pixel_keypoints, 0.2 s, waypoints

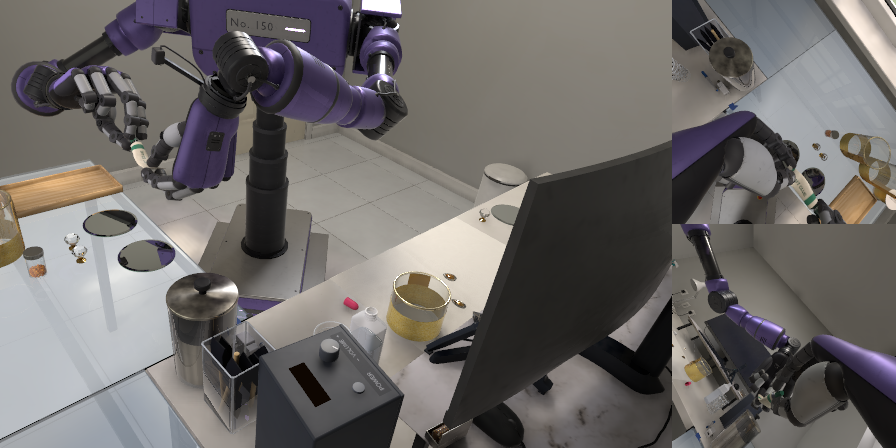R -475 -204 1149, 52 80 -29, 66 -59 -46, 11, tips 27 61 217, 42 99 220, 11 98 219, -17 70 115, -37 69 104. L -397 -124 1097, -73 7 68, -8 -100 2, 0, tips 26 -69 217, 42 -93 219, 11 -93 218, -18 -75 98, -39 -73 89. Camera 806, 11 -84 -53

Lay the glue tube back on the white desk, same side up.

R275310500292371499297362501t499503500i500495500m500495500r500500500l501500500 L348402500t503476491i498509496m500508497r499500500l501501500
